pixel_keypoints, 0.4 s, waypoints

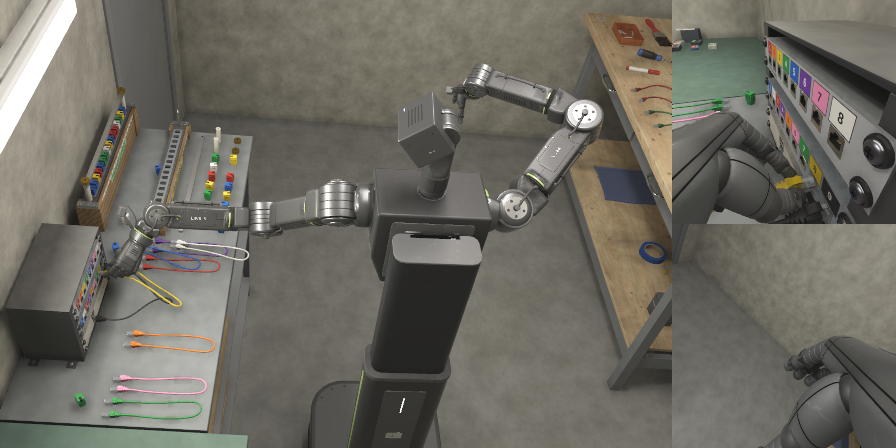R 363 -337 2105, -8 70 71, -2 -71 70, 81, tips 13 -10 103, 18 89 104, 3 90 105, -11 90 102, -24 88 86. L -607 128 1886, -71 52 47, -3 -70 72, 3, tips 13 -28 105, 14 -49 106, 6 -38 53, -8 -36 47, -18 -35 43. Base. Camera 1588, 8 -70 -71

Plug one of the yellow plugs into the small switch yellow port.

R629279500623345500618315500 L297536500272566499270573502t504478491i503523489m500501501r500500500l500500500 B500500500
